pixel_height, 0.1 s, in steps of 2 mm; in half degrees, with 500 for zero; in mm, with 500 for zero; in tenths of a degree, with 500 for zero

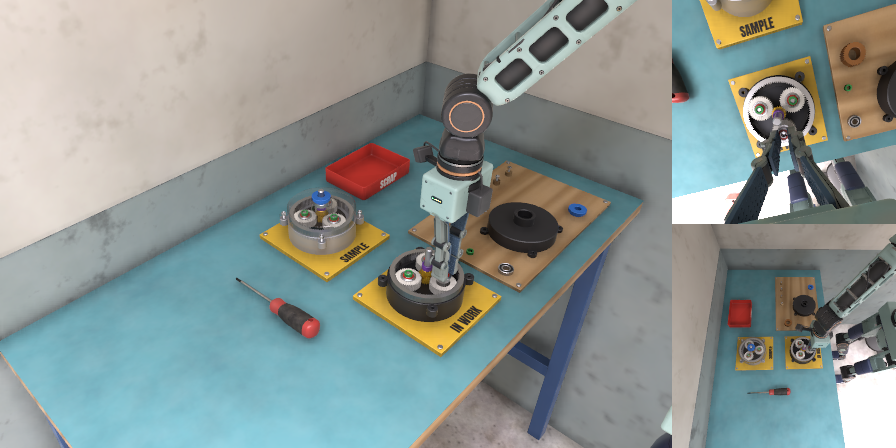R 170 626 718, 0 100 0, 70 0 72, 14. Base. Camera 1583, -1 60 80, 100 1 0

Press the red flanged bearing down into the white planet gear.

R444270472
